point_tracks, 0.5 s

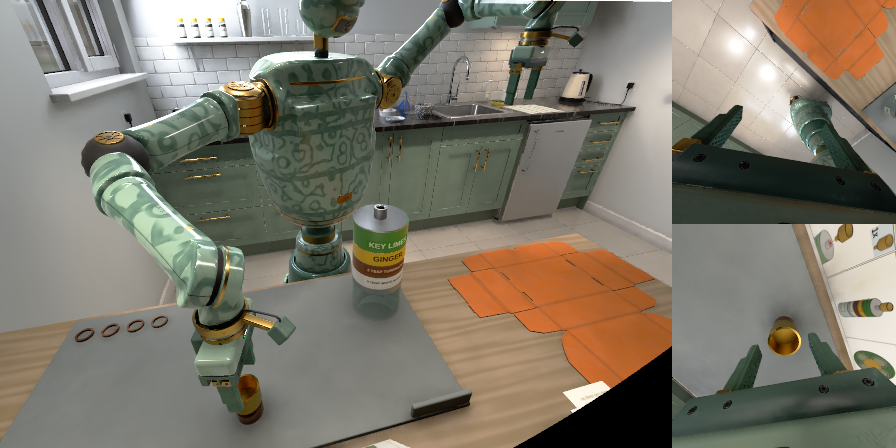R -147 242 472, 3 86 51, 0 51 -86, 66. L 499 -345 824, 2 86 51, -76 34 -55, 110. Base. Camera 1366, -2 -86 -51
0: (224.6, 325.4, 0.411)
1: (247.6, 354.4, 0.509)
2: (232.9, 407.0, 0.435)
10: (532.3, 45.1, 0.763)
11: (507.6, 99.1, 0.789)
12: (528.5, 93.6, 0.860)
base: (0.000, 0.000, 0.000)

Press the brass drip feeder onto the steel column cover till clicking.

0: (229.5, 343.0, 0.429)
1: (250.9, 367.9, 0.527)
2: (237.2, 420.5, 0.453)
10: (532.4, 45.1, 0.763)
11: (507.7, 99.1, 0.789)
12: (528.5, 93.6, 0.859)
